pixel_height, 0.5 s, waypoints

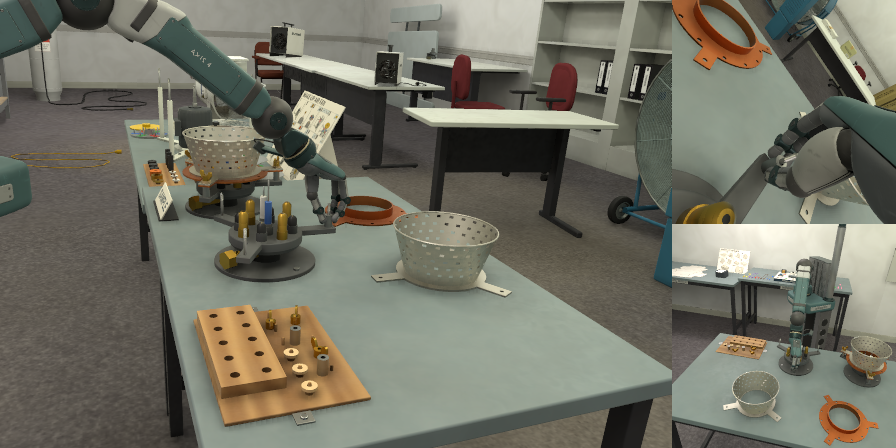R 1 378 1153, 10 99 -6, 85 -5 52, 7, tips 15 36 124, 24 58 125, 6 57 126. Base. Camera 459, 2 32 95, 100 -5 0

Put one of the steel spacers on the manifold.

R327204106500500500516t500492500i500508500m500510500 B500500500
